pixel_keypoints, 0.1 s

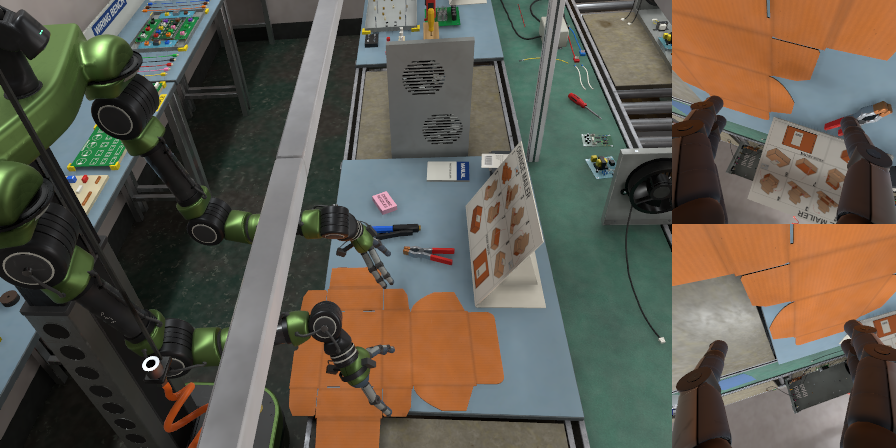R 119 367 1371, 64 43 64, 4 -85 53, 126, tips 0 -74 146, 12 73 147, -12 73 147. L 141 119 1625, 62 71 35, 9 -50 86, 126, tips 0 74 145, 12 -73 147, -12 -73 147. Base. Camera 1342, -11 -72 -69

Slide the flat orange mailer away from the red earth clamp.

R519718512t500500500i500500500m500500500 L524525510t500500500i500500500m500500500 B500500500
